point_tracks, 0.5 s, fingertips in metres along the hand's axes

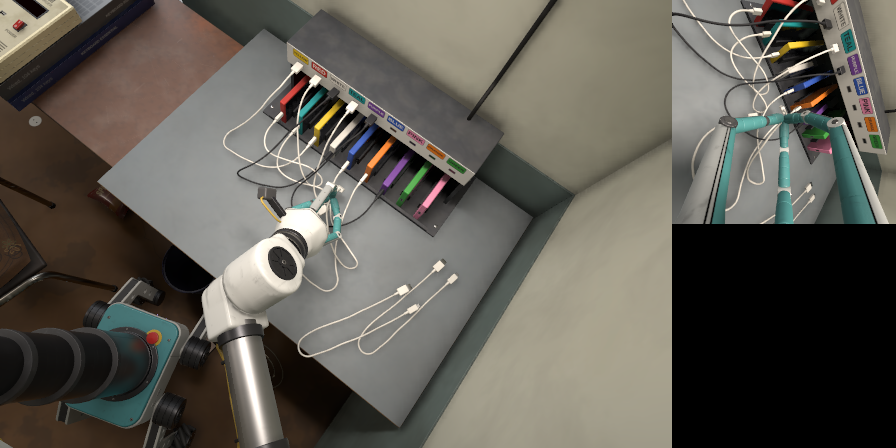R -10 -49 788, 28 -40 87, 95 1 -31, 0, tips 0 -7 198, 5 3 197, -6 4 198. Base. Camera 841, 8 -31 -95
0: (308.1, 222.1, 0.683)
1: (324.5, 197.1, 0.791)
2: (334.6, 197.0, 0.785)
3 thumb: (0.000, -0.007, 0.198)
4 index: (0.005, 0.003, 0.197)
5 middle: (-0.006, 0.004, 0.198)
base: (0.000, 0.000, 0.000)

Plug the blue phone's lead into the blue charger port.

0: (308.0, 222.1, 0.682)
1: (324.4, 197.1, 0.790)
2: (334.4, 196.9, 0.784)
3 thumb: (0.000, -0.004, 0.197)
4 index: (0.002, 0.001, 0.196)
5 middle: (-0.002, 0.001, 0.196)
